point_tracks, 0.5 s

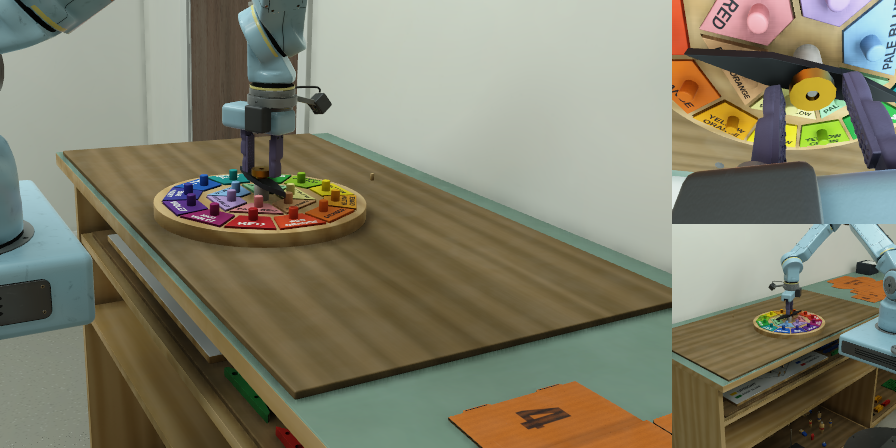R -92 -81 1161, -3 95 32, -83 -20 52, 38. Base. Camera 1126, 4 -95 -31
0: (271.4, 83.4, 1.123)
1: (287.0, 170.3, 1.146)
2: (255.3, 163.7, 1.176)
base: (0.000, 0.000, 0.000)

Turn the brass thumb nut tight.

0: (270.4, 82.9, 1.125)
1: (275.7, 167.4, 1.159)
2: (264.2, 165.3, 1.168)
